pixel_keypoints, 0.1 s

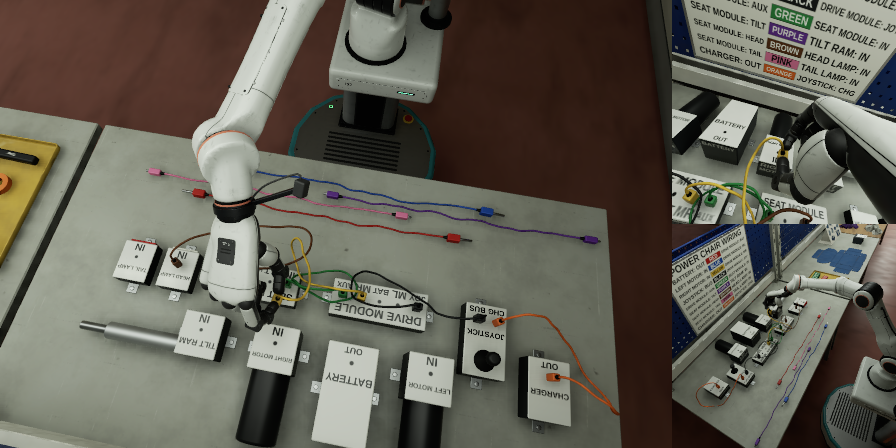R -108 141 757, 31 52 80, -31 85 -43, 4, tips 23 47 155, 26 80 156, 9 64 89, -15 61 80, -31 59 72. Base. Camera 1790, 1 -37 -93

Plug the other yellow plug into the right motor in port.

R398604504438641490433655492t503519491i503483491m500500500r500500500l501500500 B500500500
